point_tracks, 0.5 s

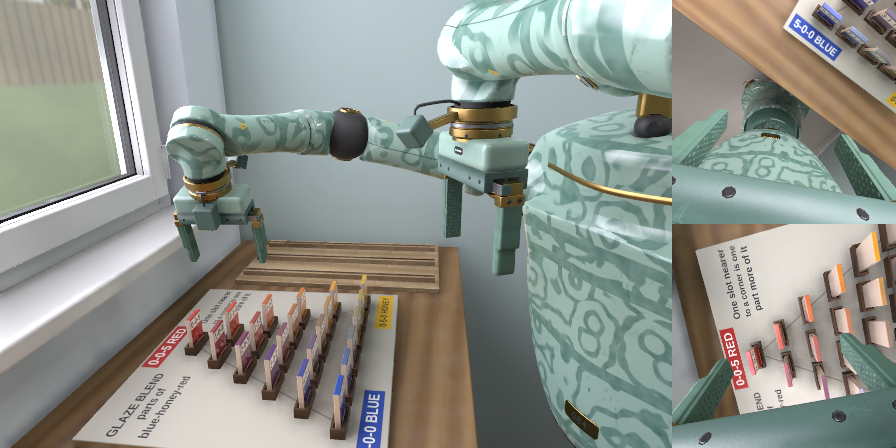R -181 50 793, 8 83 55, 99 1 -16, 110. L 157 22 535, 4 95 31, -20 -29 93, 110. Base. Camera 466, -4 -95 -31
0: (210.4, 190.2, 0.727)
1: (190.4, 252.0, 0.803)
2: (264.2, 253.3, 0.782)
10: (479.4, 135.1, 0.499)
11: (449.3, 225.1, 0.596)
12: (505.1, 263.5, 0.475)
base: (0.000, 0.000, 0.000)

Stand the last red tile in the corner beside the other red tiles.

done
